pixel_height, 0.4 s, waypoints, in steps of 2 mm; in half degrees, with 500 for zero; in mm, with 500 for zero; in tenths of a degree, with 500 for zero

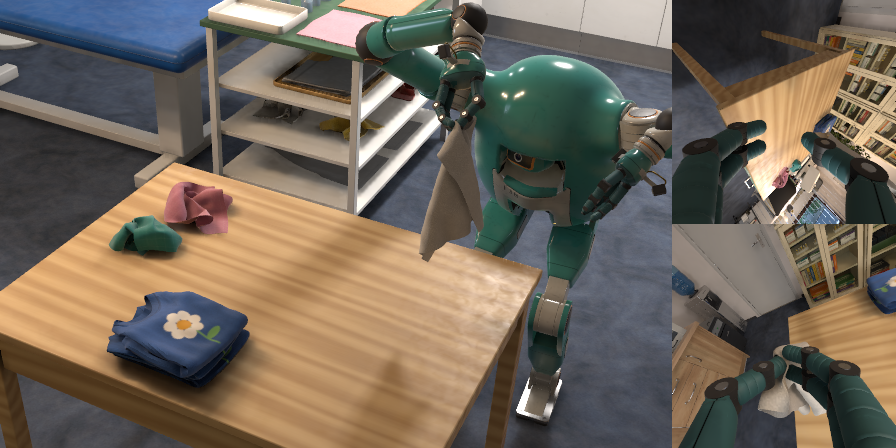R 245 797 1564, -14 53 -84, -81 43 41, 0, tips 0 -5 143, 12 6 145, -12 7 146. L 542 1008 1615, -68 64 -35, -35 -70 -62, 36, tips 0 27 145, 12 -26 146, -12 -26 146. Base. Camera 1978, 1 55 84, 100 -2 0

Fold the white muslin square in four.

R456123590t500509496i500491496m500491497 L590208485500500500501t500500500i500500500m500500500 B489514506
